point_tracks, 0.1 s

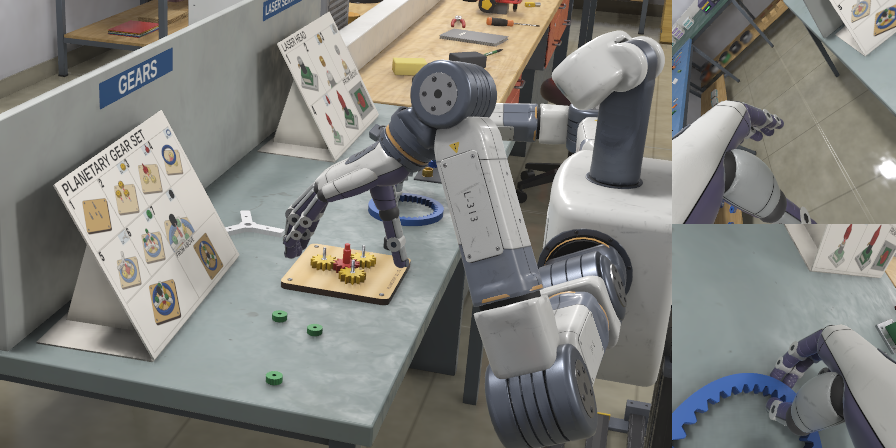R 118 -63 2379, -4 93 37, -39 -36 85, 15, tips 15 32 124, 24 62 125, 7 62 125, -10 40 66, -21 39 60. L 15 29 1256, -5 93 37, 96 14 -24, 96, tips 15 12 123, 21 -106 124, 4 -106 125, -13 -107 122, -28 -104 102. Camera 828, 5 -93 -37
0: (394.3, 139.4, 2.335)
1: (394.3, 196.2, 2.364)
2: (387.1, 190.6, 2.394)
3: (0.015, 0.032, 0.124)
4: (0.024, 0.062, 0.125)
5: (0.007, 0.062, 0.125)
6: (-0.010, 0.040, 0.066)
7: (-0.021, 0.039, 0.060)
10: (354.3, 146.6, 1.212)
11: (398.9, 256.4, 1.243)
12: (299.2, 240.9, 1.270)
13: (0.015, 0.012, 0.123)
14: (0.021, -0.106, 0.124)
15: (0.004, -0.106, 0.125)
16: (-0.013, -0.107, 0.122)
17: (-0.028, -0.104, 0.102)

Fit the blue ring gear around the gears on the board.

0: (394.2, 138.7, 2.336)
1: (392.5, 194.2, 2.372)
2: (388.5, 191.1, 2.389)
3: (0.015, 0.034, 0.124)
4: (0.024, 0.061, 0.125)
5: (0.007, 0.058, 0.125)
10: (354.5, 146.5, 1.212)
11: (399.0, 256.3, 1.243)
12: (299.3, 240.8, 1.270)
